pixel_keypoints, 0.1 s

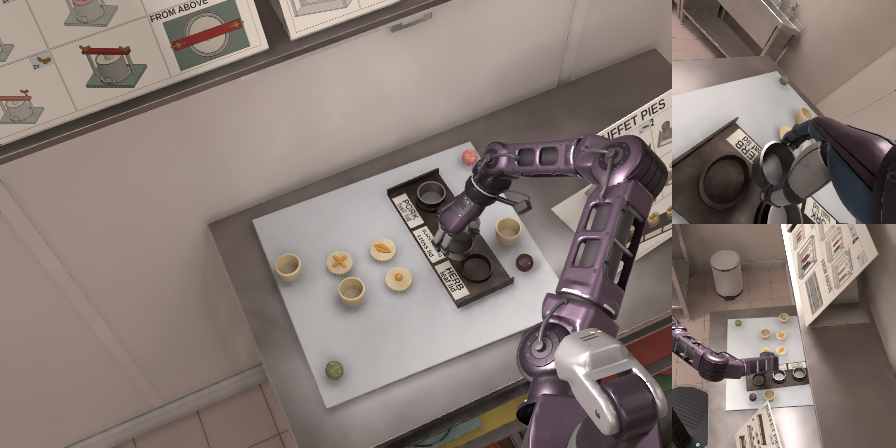R 237 36 1506, 9 55 83, -88 44 -20, 51, tips 13 6 105, 20 70 105, 5 70 105, -8 34 50, -18 34 45. Base. Camera 1374, -9 -56 -83

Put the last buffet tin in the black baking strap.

R641486497647527498626550497t500505500i499497500m500497500r500500500l500500500 B500500500
